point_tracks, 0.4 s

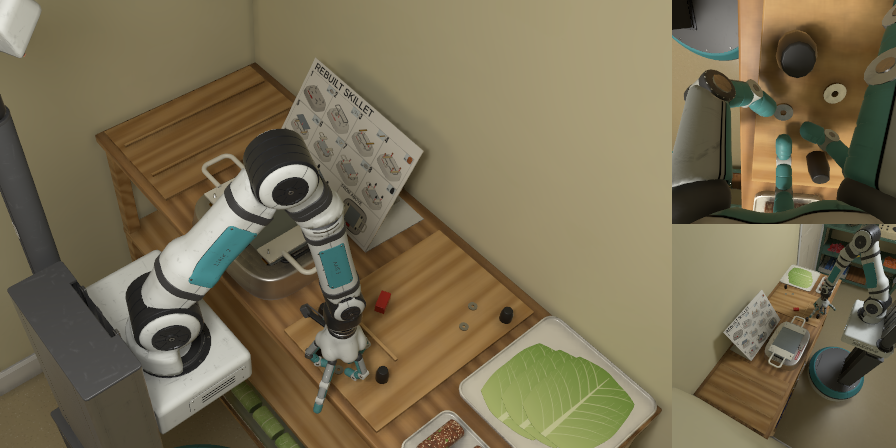R 7 309 1767, -4 66 75, 100 8 -3, 34, tips 0 -25 132, 113 -37 129, 15 20 133, -15 20 133, -112 -36 129. Base. Camera 1556, 4 -66 -75
0: (340.4, 334.9, 1.677)
1: (325.6, 364.6, 1.768)
2: (350.5, 366.8, 1.767)
3: (0.000, -0.025, 0.132)
4: (0.113, -0.037, 0.129)
5: (0.015, 0.020, 0.133)
6: (-0.015, 0.020, 0.133)
7: (-0.112, -0.036, 0.129)
base: (0.000, 0.000, 0.000)

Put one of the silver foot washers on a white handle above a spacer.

0: (339.9, 339.2, 1.689)
1: (325.4, 368.5, 1.780)
2: (350.1, 370.7, 1.779)
6: (-0.015, 0.020, 0.132)
